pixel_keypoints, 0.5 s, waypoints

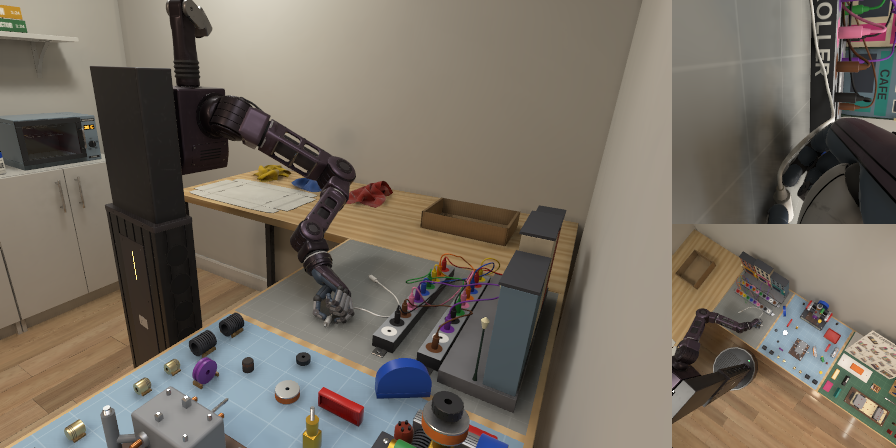R -14 206 850, -24 90 -37, 95 13 -29, 8, tips 14 25 90, 15 54 91, 5 37 63, -8 34 56, -17 33 50. Base. Camera 490, 3 -94 -35

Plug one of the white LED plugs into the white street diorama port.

R506567501488646501498649503t501504501i500496501m500500500r500500499l500500500 B500500500
